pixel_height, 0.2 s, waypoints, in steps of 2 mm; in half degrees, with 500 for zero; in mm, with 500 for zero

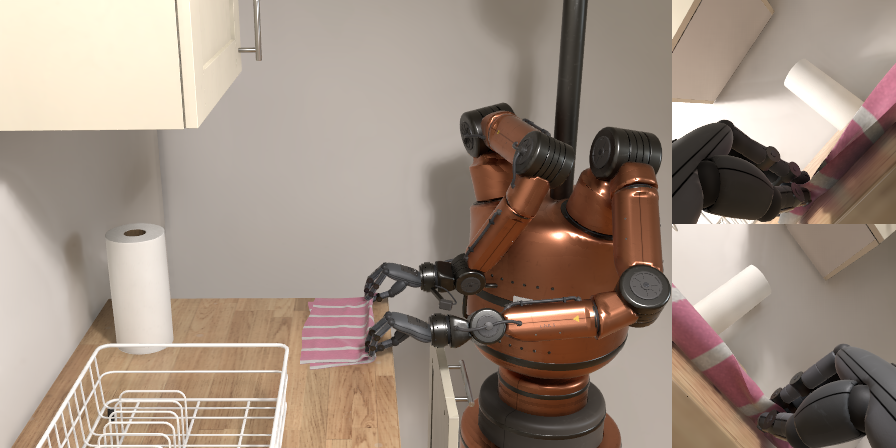R 62 761 1711, -76 65 0, -65 -76 -1, 0, tips 12 31 105, 16 41 105, 3 41 105, -11 38 102. L 56 759 1474, -76 65 -2, 65 76 1, 0, tips 13 -32 105, 20 -41 105, 5 -41 107, -11 -38 102. Camera 1694, 0 33 94, 100 1 0

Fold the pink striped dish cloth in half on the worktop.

R369295467500500500500t501498498i501509501m500513501r499515501 L370345467500500500501t500502498i498491501m499491499r500486500
